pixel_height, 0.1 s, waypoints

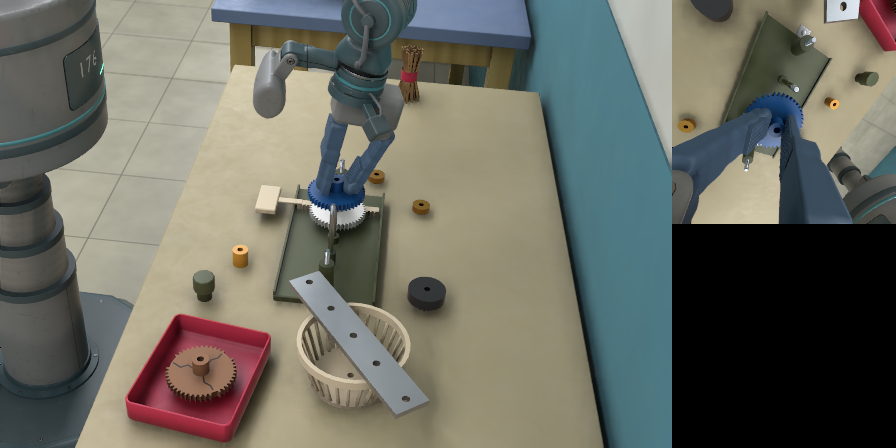R 26 661 967, -19 98 -2, -98 -19 -9, 18. Camera 771, 3 60 80, 100 -5 0

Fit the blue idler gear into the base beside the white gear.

R328183107500501500483
